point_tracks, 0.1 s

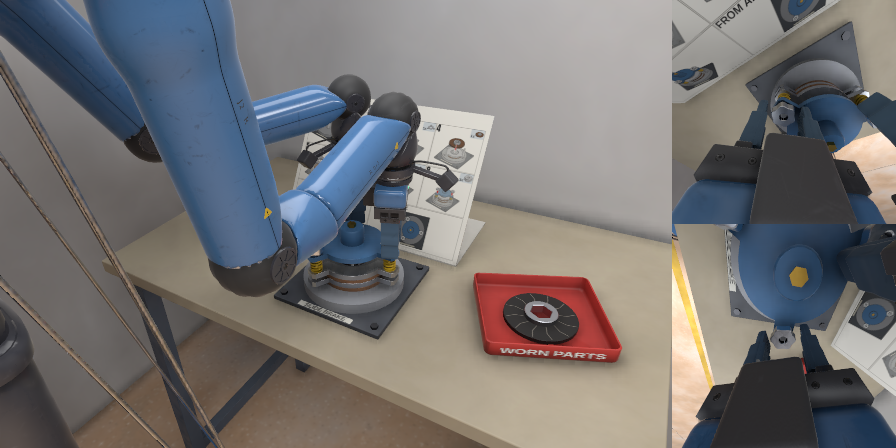R 96 32 839, 4 85 52, 19 -52 84, 45. L 31 -25 938, 4 85 52, 32 48 -82, 45. Base. Camera 586, -4 -85 -52
0: (391.5, 179.1, 0.776)
1: (388.5, 252.2, 0.812)
2: (392.0, 231.6, 0.866)
10: (349.5, 152.8, 0.876)
11: (357.2, 218.2, 0.912)
12: (345.6, 202.8, 0.965)
base: (0.000, 0.000, 0.000)

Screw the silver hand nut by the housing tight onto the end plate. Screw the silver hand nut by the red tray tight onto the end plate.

0: (391.5, 178.7, 0.776)
1: (392.0, 245.1, 0.828)
2: (388.6, 237.4, 0.849)
10: (349.7, 152.6, 0.876)
11: (355.5, 212.5, 0.930)
12: (347.4, 207.8, 0.947)
